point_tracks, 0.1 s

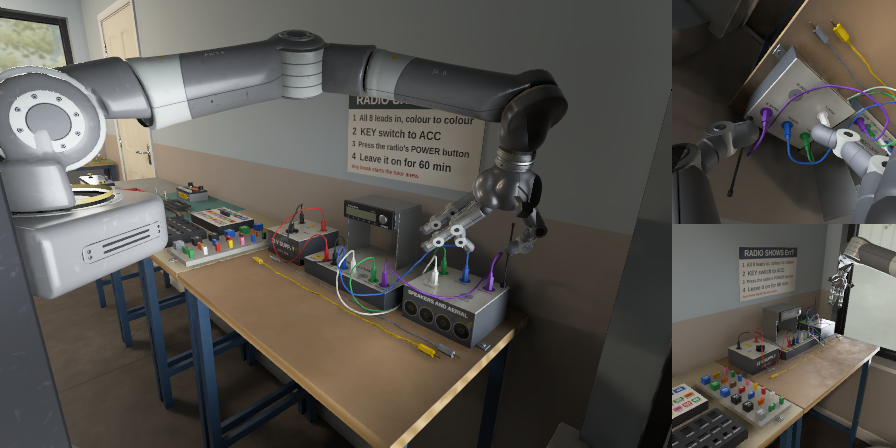R 306 47 720, 0 85 53, -99 -8 13, 56, tips 0 -39 164, 30 125 157, 0 40 170, -30 125 157. Base. Camera 1323, 1 -96 -29
0: (504.2, 192.7, 0.657)
1: (509.3, 248.7, 0.715)
2: (469.5, 245.1, 0.725)
3: (0.000, -0.039, 0.164)
4: (0.030, 0.125, 0.157)
5: (0.000, 0.040, 0.170)
6: (-0.030, 0.125, 0.157)
base: (0.000, 0.000, 0.000)

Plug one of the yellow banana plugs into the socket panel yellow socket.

0: (488.8, 203.9, 0.630)
1: (496.2, 261.1, 0.689)
2: (452.7, 260.3, 0.688)
3: (0.000, -0.044, 0.169)
5: (0.000, 0.042, 0.172)
6: (-0.030, 0.124, 0.157)
